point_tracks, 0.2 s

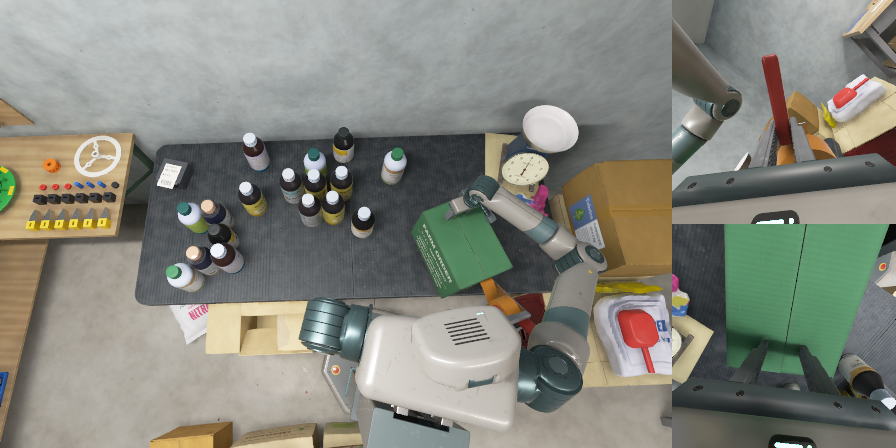R 452 -38 1351, -1 26 97, -94 34 -10, 59. L 604 302 1142, 94 -34 10, 27 87 42, 22. Base. Camera 2279, -2 -32 -95
0: (466.5, 202.8, 1.235)
1: (464.4, 209.3, 1.354)
2: (445.5, 216.3, 1.347)
10: (490.7, 331.5, 1.131)
11: (524.7, 322.8, 1.151)
12: (524.1, 312.7, 1.133)
base: (0.000, 0.000, 0.000)

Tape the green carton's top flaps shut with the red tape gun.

0: (465.9, 203.9, 1.243)
1: (463.8, 210.4, 1.363)
2: (445.1, 217.3, 1.355)
10: (492.6, 327.8, 1.110)
11: (527.3, 316.3, 1.125)
12: (526.8, 311.3, 1.117)
